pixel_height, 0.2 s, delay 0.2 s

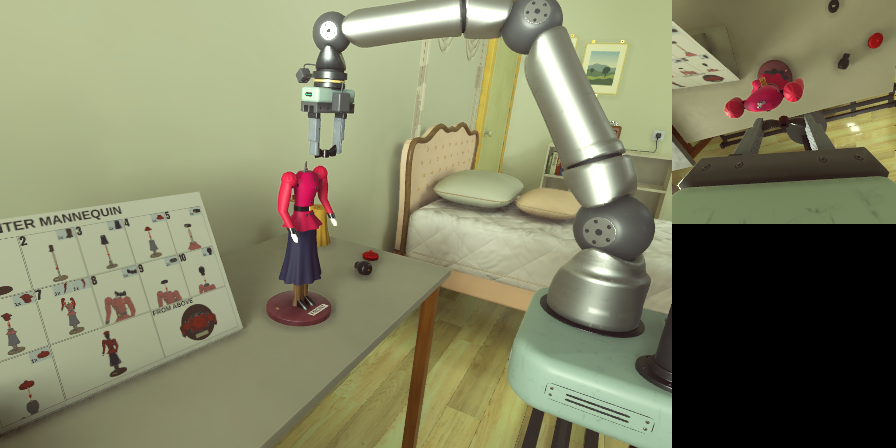R -13 116 925, 1 100 -1, 68 0 73, 57. Base. Camera 487, 2 29 96, 100 -7 0

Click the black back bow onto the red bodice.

R295160340500483500496 B500500500
